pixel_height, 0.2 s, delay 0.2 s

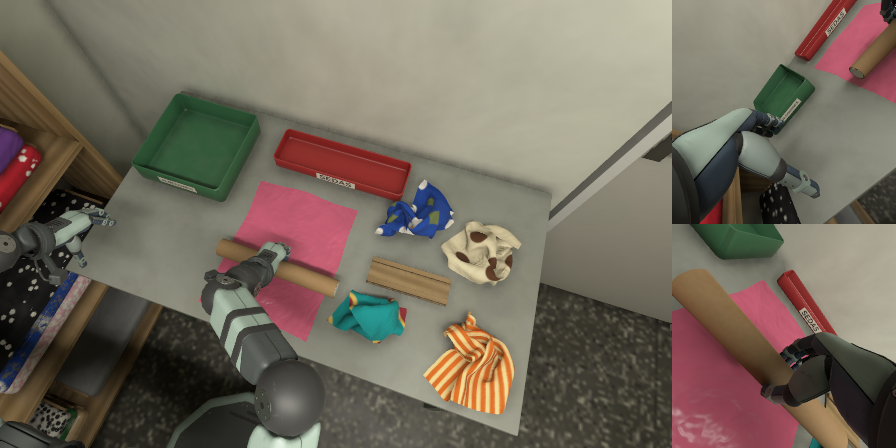R -157 889 296, 1 100 0, 35 0 94, 39, tips 12 14 104, 17 66 105, 4 66 105, -10 66 102. L -499 754 303, 0 100 0, -34 0 -94, 81, tips 13 10 103, 18 -89 104, 3 -89 105, -11 -90 102. Base. Camera 957, -1 91 41, 100 1 0

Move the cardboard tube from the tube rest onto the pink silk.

R265265065500500500485t501515497i500492499m500496499r500498500 L095241203 B500500500
